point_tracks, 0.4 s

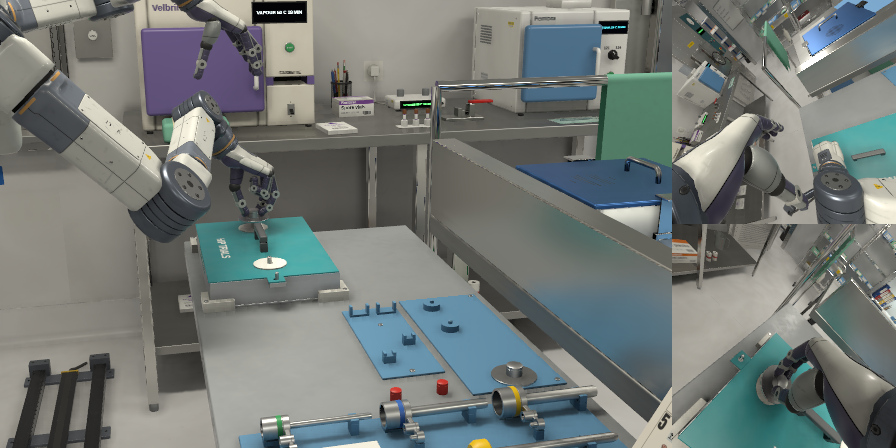R -163 -30 1610, 1 96 28, 92 -12 38, 14, tips 15 32 124, 24 59 125, 6 61 125, -10 42 56, -22 42 51. L -202 -287 1534, 1 96 29, -88 14 -45, 96, tips 15 12 123, 21 -106 124, 4 -106 125, -13 -107 122, -28 -104 102. Base. Camera 526, -1 -96 -29
0: (249.8, 148.0, 1.576)
1: (243.9, 209.0, 1.603)
2: (260.2, 207.1, 1.616)
3: (0.015, 0.032, 0.124)
4: (0.024, 0.059, 0.125)
5: (0.006, 0.061, 0.125)
6: (-0.010, 0.042, 0.056)
7: (-0.022, 0.042, 0.051)
10: (224.3, 4.1, 1.499)
11: (197.7, 72.1, 1.508)
12: (255.8, 68.5, 1.560)
13: (0.015, 0.012, 0.123)
14: (0.021, -0.106, 0.124)
15: (0.004, -0.106, 0.125)
16: (-0.013, -0.107, 0.122)
17: (-0.028, -0.104, 0.102)
base: (0.000, 0.000, 0.000)

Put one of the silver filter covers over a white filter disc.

0: (248.3, 151.3, 1.584)
1: (246.7, 212.2, 1.608)
2: (256.6, 211.0, 1.616)
3: (0.017, 0.047, 0.119)
4: (0.023, 0.051, 0.122)
5: (0.006, 0.054, 0.122)
6: (-0.011, 0.043, 0.056)
7: (-0.021, 0.041, 0.051)
10: (224.4, 4.3, 1.499)
11: (197.8, 72.2, 1.508)
12: (255.9, 68.6, 1.560)
